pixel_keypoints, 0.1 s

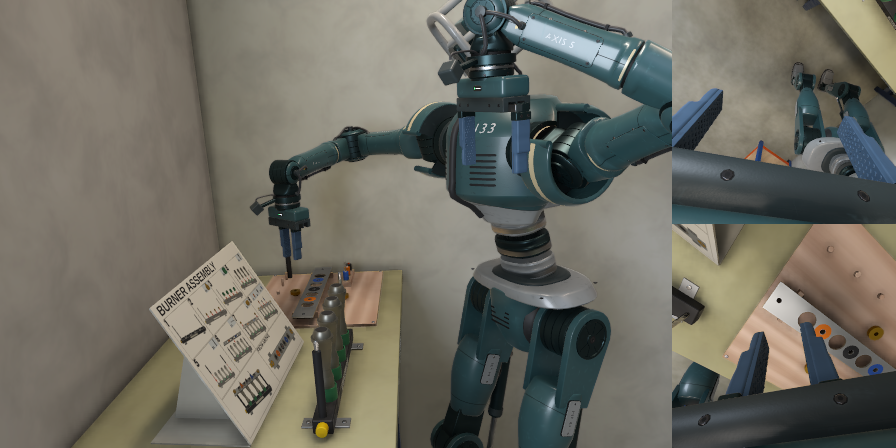R -112 75 1542, 7 97 23, -68 -12 72, 32. L 232 -94 897, 8 97 23, -39 -18 90, 110. Base. Camera 615, -8 -97 -24

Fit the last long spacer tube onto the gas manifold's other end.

R450469535460537535448533534 L653280500
